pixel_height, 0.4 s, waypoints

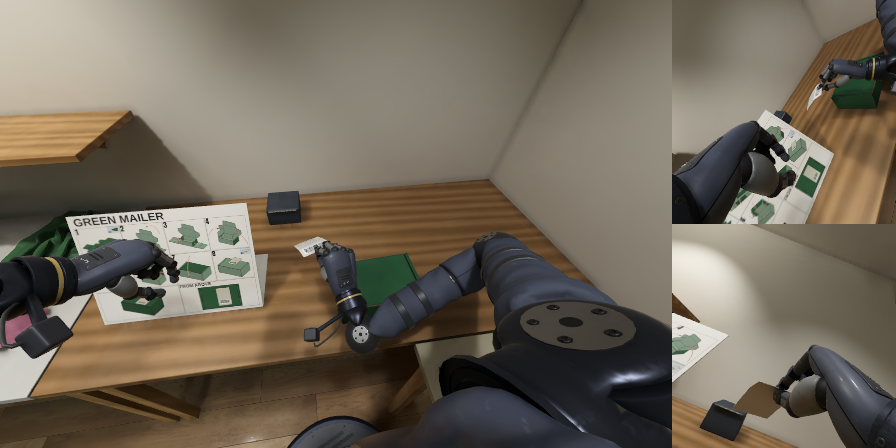R -45 478 388, -44 34 83, 0 -93 38, 0, tips 16 38 124, 18 49 125, 6 45 63, -10 43 56, -22 41 51. L -302 381 228, 3 98 17, -45 17 -88, 5, tips 14 -33 125, 16 -62 125, 6 -44 74, -10 -40 66, -21 -39 60. Base. Head -28 45. Camera 664, 0 71 71, 100 0 0

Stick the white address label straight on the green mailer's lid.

R317248187t504512496i501495497m500500500r500500500l501499501 Lt500500500i500500500m500500500r500500500l500500500 B491500459
